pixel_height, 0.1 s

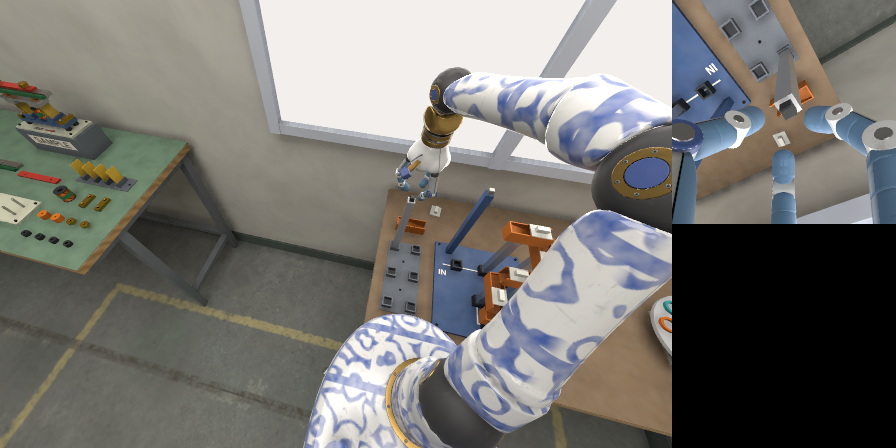R 205 507 459, 1 100 0, -25 0 97, 34, tips 0 -25 147, 22 13 147, -21 12 146. Base. Camera 814, 0 82 57, 100 0 0

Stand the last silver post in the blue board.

R415189300500497500499t500500500i500500500m500500500 B500500500
